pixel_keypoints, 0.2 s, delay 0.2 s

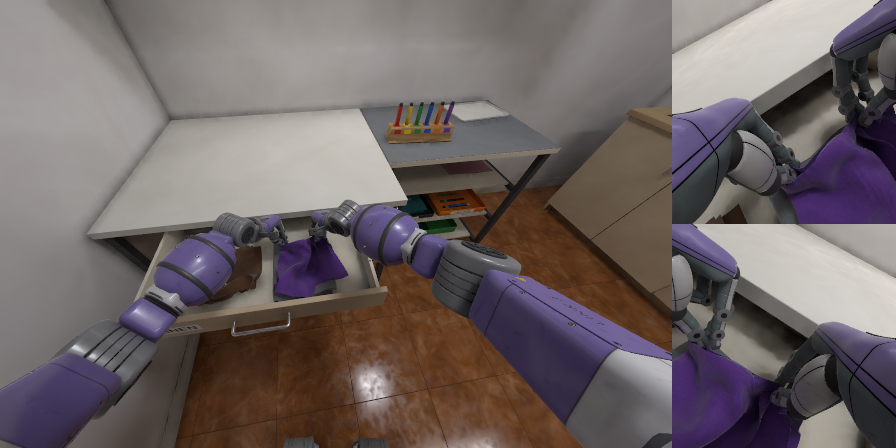R -62 44 735, -20 68 71, -34 -72 60, 0, tips 17 43 123, 21 58 126, 5 55 125, -13 49 122. L -173 56 724, 20 63 75, -5 77 -64, 0, tips 16 -41 123, 24 -50 126, 6 -50 125, -10 -43 56. Base. Head 0 49. Camera 1328, 0 -66 -75

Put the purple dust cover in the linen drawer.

R486480501481522501479515501t505539474i498471485m500487493r500500500 L430488501445528502446520502t507458473i492524487m497520486r500501500 B500500500
